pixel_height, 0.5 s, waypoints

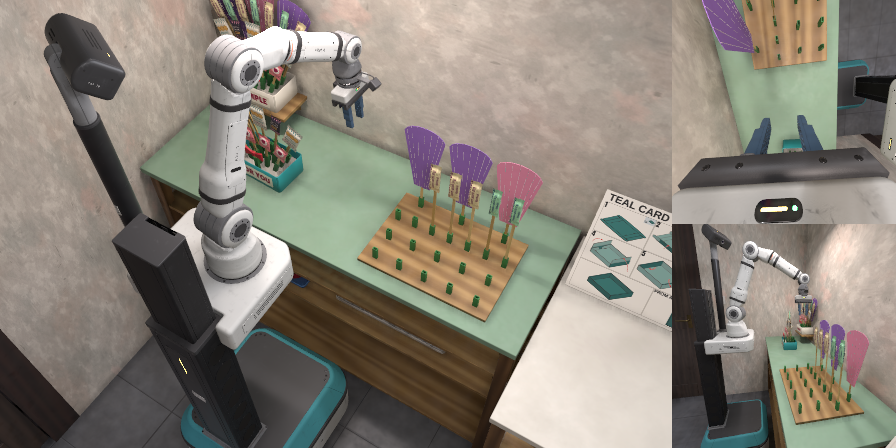R -13 1199 1331, 8 99 -6, -57 0 -82, 38. Base. Camera 1566, -4 78 63, 100 5 0

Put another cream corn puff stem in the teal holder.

R416146356505498507500 B500500500
